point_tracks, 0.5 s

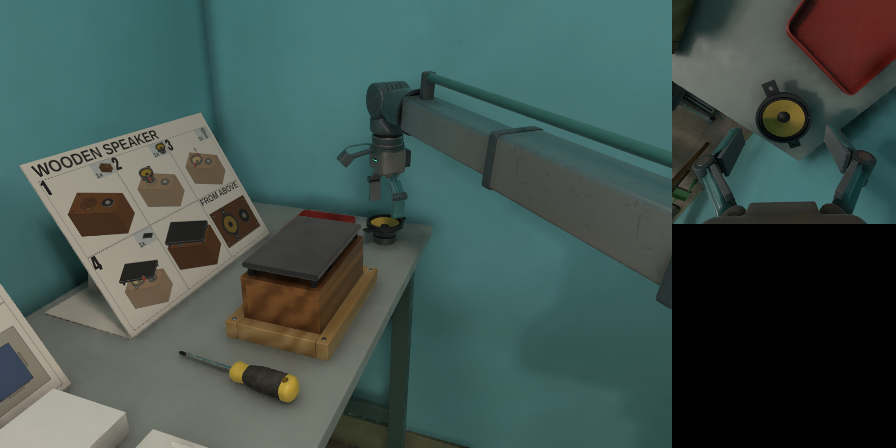R 106 -33 1055, 1 92 40, -36 -37 86, 96. Base. Camera 466, -1 -92 -40
0: (386.2, 152.8, 1.007)
1: (397.6, 217.4, 1.006)
2: (373.0, 198.9, 1.105)
base: (0.000, 0.000, 0.000)

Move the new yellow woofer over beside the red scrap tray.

0: (385.6, 165.3, 1.017)
1: (396.8, 229.4, 1.015)
2: (372.5, 209.9, 1.115)
